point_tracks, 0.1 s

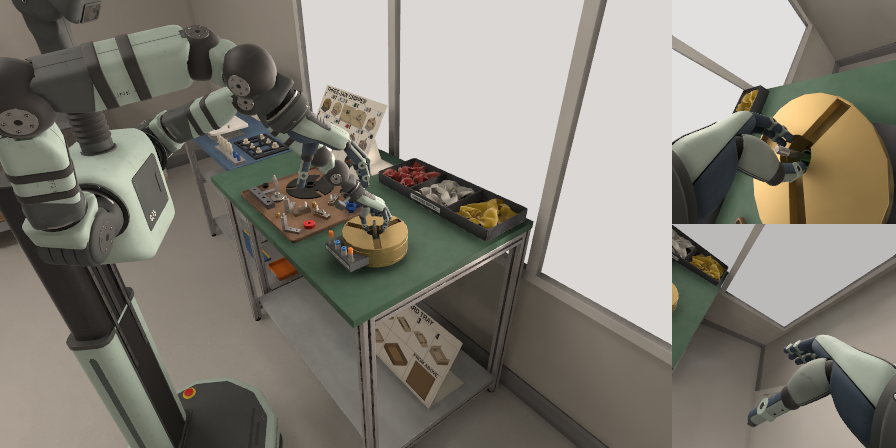R -6 -70 670, 7 84 54, 100 -9 1, 81, tips 13 -10 103, 18 89 104, 3 89 105, -11 90 102. L 112 10 1220, 8 84 54, -100 8 2, 32, tips 12 -17 104, 20 -60 105, 5 -62 105, -8 -34 53. Base. Camera 762, -7 -84 -54
0: (324.6, 103.4, 0.605)
1: (299.3, 181.6, 0.669)
2: (362.7, 175.7, 0.671)
3: (0.013, -0.010, 0.103)
4: (0.018, 0.089, 0.104)
5: (0.003, 0.089, 0.105)
6: (-0.011, 0.090, 0.102)
10: (372.7, 189.6, 1.155)
11: (364.9, 227.1, 1.220)
12: (382.8, 225.7, 1.219)
13: (0.012, -0.017, 0.104)
14: (0.020, -0.060, 0.105)
15: (0.005, -0.062, 0.105)
16: (-0.008, -0.034, 0.053)
base: (0.000, 0.000, 0.000)

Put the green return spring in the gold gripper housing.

0: (324.9, 103.4, 0.605)
1: (299.6, 181.6, 0.669)
2: (363.0, 175.7, 0.671)
10: (372.8, 189.8, 1.155)
11: (364.4, 227.3, 1.220)
12: (383.4, 225.8, 1.219)
13: (0.013, -0.015, 0.104)
14: (0.020, -0.064, 0.105)
16: (-0.008, -0.034, 0.055)
